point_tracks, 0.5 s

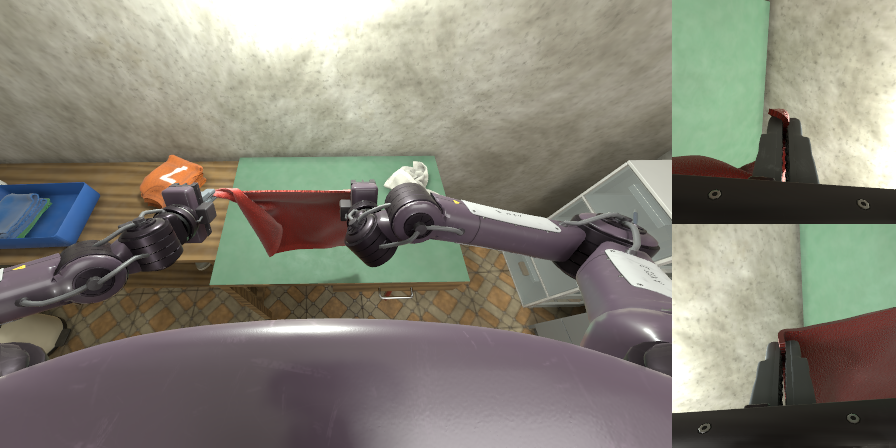R 51 -73 580, -2 -47 88, 1 88 47, 3. L -290 -66 575, -2 -47 88, -2 -88 -47, 3. Base. Head 0 60. Camera 854, 0 -50 -87
0: (363.3, 214.5, 0.474)
1: (357.1, 187.0, 0.575)
2: (356.9, 196.2, 0.585)
10: (181.4, 218.1, 0.470)
11: (207.4, 189.8, 0.570)
12: (209.9, 199.0, 0.581)
base: (0.000, 0.000, 0.000)
head: (-0.001, 1.048)

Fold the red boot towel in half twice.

0: (374.3, 212.2, 0.475)
1: (366.1, 185.6, 0.576)
2: (365.7, 195.4, 0.587)
10: (184.8, 219.1, 0.477)
11: (217.7, 189.2, 0.573)
12: (219.7, 197.3, 0.584)
head: (0.000, 1.047)
